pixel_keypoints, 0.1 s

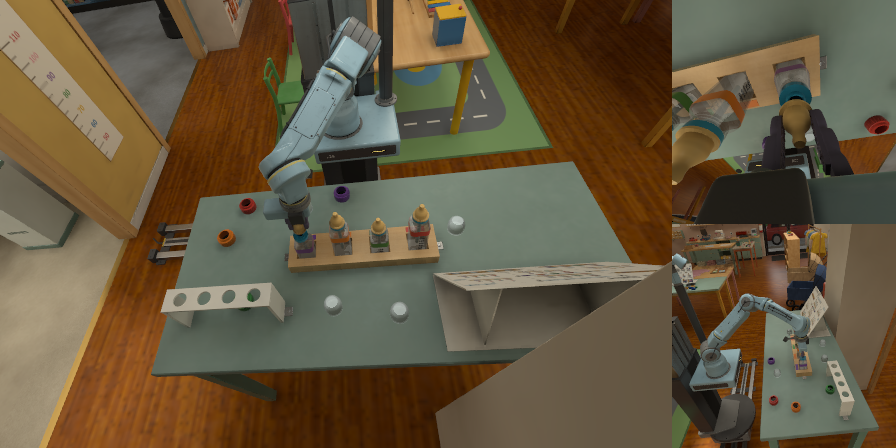R -80 0 807, 11 56 82, -99 8 8, 26. Base. Camera 806, -13 -55 -82

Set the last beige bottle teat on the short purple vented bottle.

R454456498473500498458502498 B500500500
